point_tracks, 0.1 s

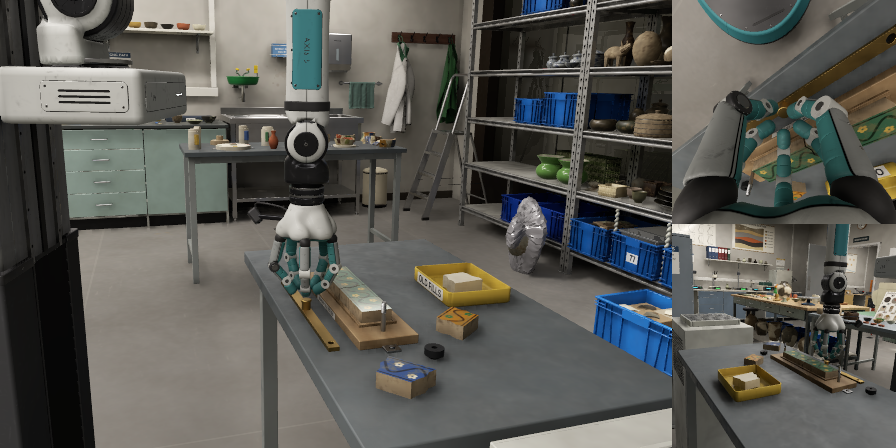R -52 108 1049, -2 97 23, 95 -5 30, 27, tips 0 -25 145, 19 -6 144, 12 16 145, -12 16 145, -19 -6 145. Base. Camera 397, 2 -97 -23
0: (305.7, 218.0, 1.022)
1: (292.3, 285.7, 1.042)
2: (318.3, 283.4, 1.056)
3: (0.000, -0.025, 0.145)
4: (0.019, -0.006, 0.144)
5: (0.012, 0.016, 0.145)
6: (-0.012, 0.016, 0.145)
7: (-0.019, -0.006, 0.145)
base: (0.000, 0.000, 0.000)

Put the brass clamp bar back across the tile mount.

0: (305.7, 218.0, 1.022)
1: (291.0, 285.8, 1.042)
2: (319.5, 283.3, 1.057)
3: (0.000, -0.025, 0.146)
4: (0.024, -0.008, 0.146)
5: (0.015, 0.020, 0.147)
6: (-0.015, 0.020, 0.147)
7: (-0.024, -0.008, 0.147)
